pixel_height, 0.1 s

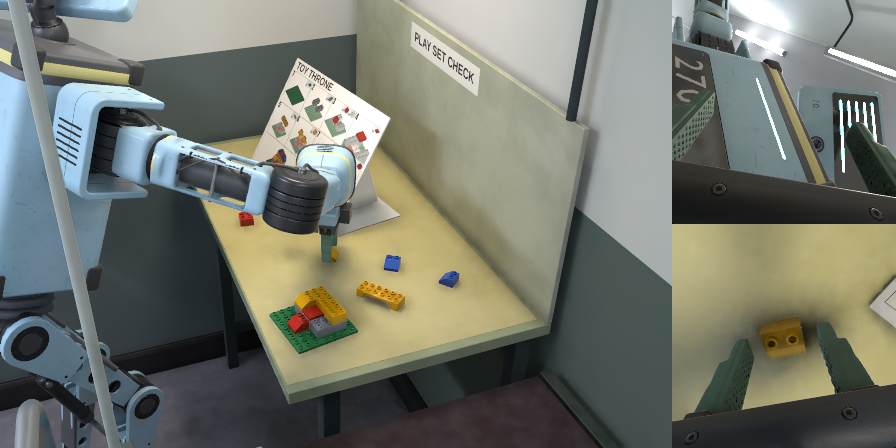R -12 963 1399, -1 100 0, 19 0 98, 54. L -525 747 1593, 58 -57 -58, 12 -65 75, 110. Base. Camera 987, 0 54 84, 100 0 0

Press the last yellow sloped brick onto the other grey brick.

R329247024500500500460 L099118240
